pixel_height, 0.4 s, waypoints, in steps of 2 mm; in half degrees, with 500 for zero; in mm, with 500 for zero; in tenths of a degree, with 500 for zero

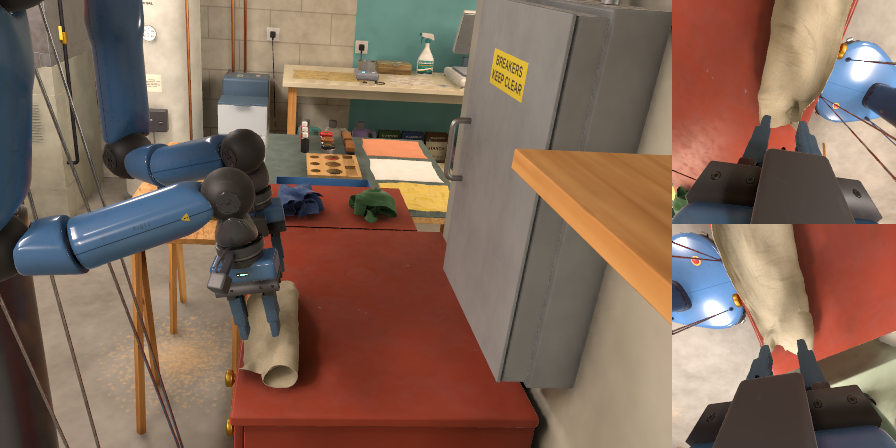R -85 527 795, 21 98 2, 98 -21 -3, 37. L -94 527 997, 20 98 0, -97 20 -13, 37. Base. Camera 1530, 2 40 92, 100 -6 0

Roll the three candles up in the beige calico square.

R269316507499495507525 L274262507500505507525 B500500500
